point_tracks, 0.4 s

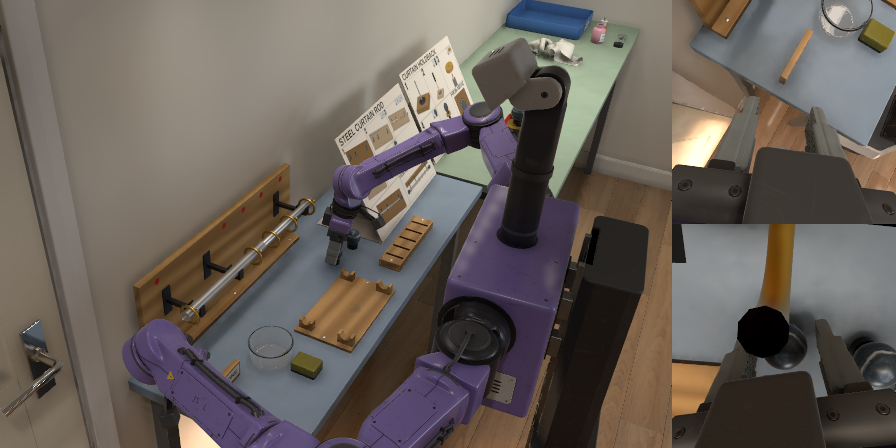R -5 68 1774, -21 79 57, 21 -53 82, 56. L -250 251 1226, 4 32 94, 99 10 -8, 45. Base. Camera 1073, 4 -83 -55
0: (343.6, 211.7, 1.706)
1: (329.7, 259.3, 1.743)
2: (336.4, 242.0, 1.805)
10: (171.1, 359.6, 1.112)
11: (207.7, 371.9, 1.223)
12: (170.7, 367.5, 1.228)
base: (0.000, 0.000, 0.000)

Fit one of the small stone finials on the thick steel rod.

0: (343.6, 211.4, 1.705)
1: (330.9, 255.9, 1.754)
2: (335.2, 244.8, 1.794)
